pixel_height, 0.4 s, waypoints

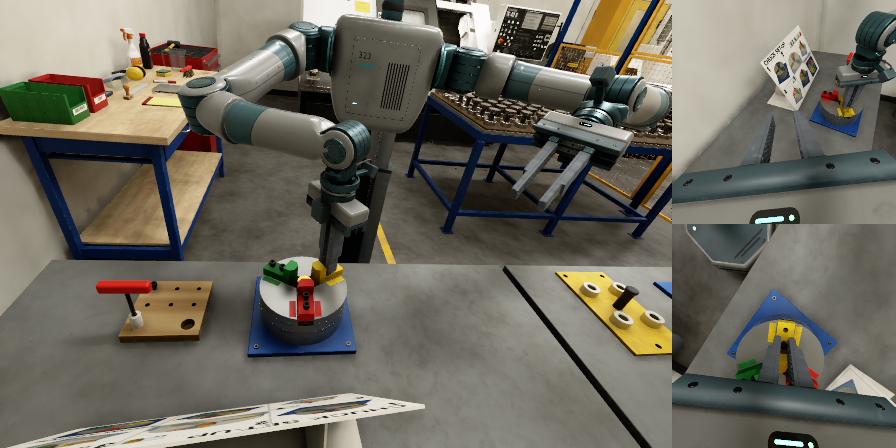R 36 445 511, 0 100 0, 60 0 -80, 12. L 344 215 458, -63 54 -55, -66 0 75, 32. Base. Camera 567, 7 56 83, 99 -12 0

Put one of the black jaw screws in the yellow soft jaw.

R327263121500500500516 L530194353 B500500500
